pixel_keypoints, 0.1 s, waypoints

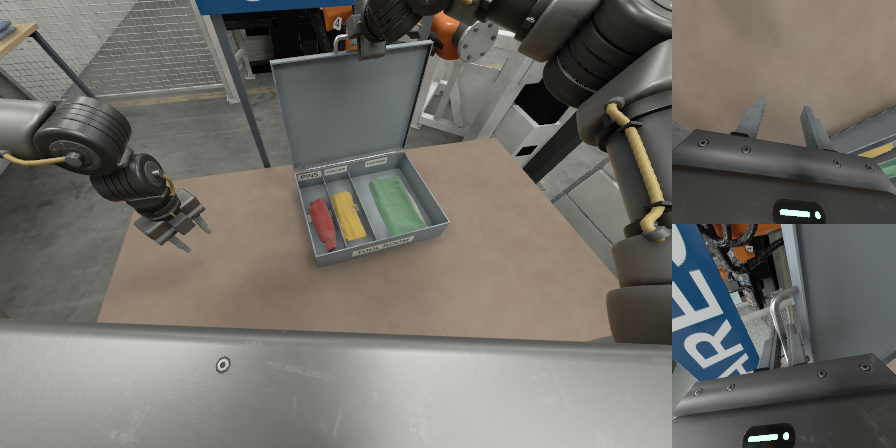R 47 -447 547, -24 -46 85, 12 86 50, 10. L -340 34 557, 0 53 85, 56 -70 44, 50. Base. Head 2 58. Camera 1494, 0 -53 -85

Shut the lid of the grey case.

R551193382528227430529245418 L329477498371505498348536498 B500500500 E501500
